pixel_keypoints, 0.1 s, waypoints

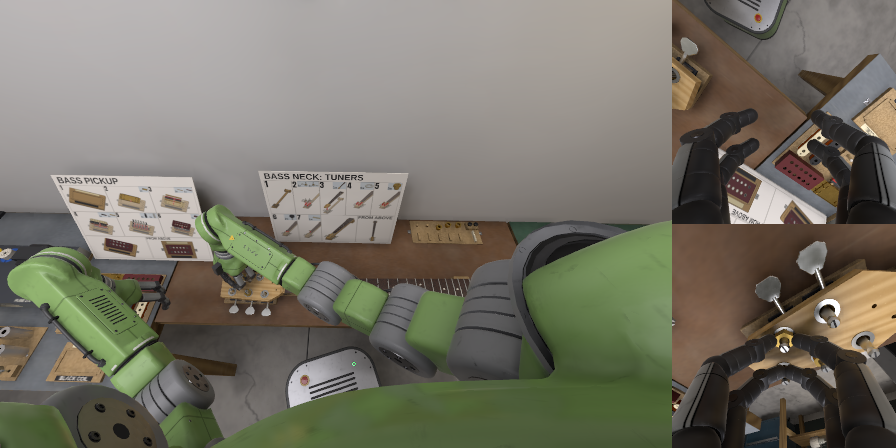R -302 174 751, -10 69 72, 87 42 -27, 14, tips 18 -14 146, 18 16 146, -18 7 143, -18 -6 143. L -492 224 634, 0 54 84, -78 53 -34, 55, tips 19 36 147, 18 -36 147, -18 -36 147, -18 35 147. Base. Head -16 57. Camera 789, 0 -54 -84

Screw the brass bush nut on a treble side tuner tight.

R395549499400577502402584503t500519491i500472486m500482490r500518490 L277606499298639501325614497i500500500m500501499r500500499 B501500500
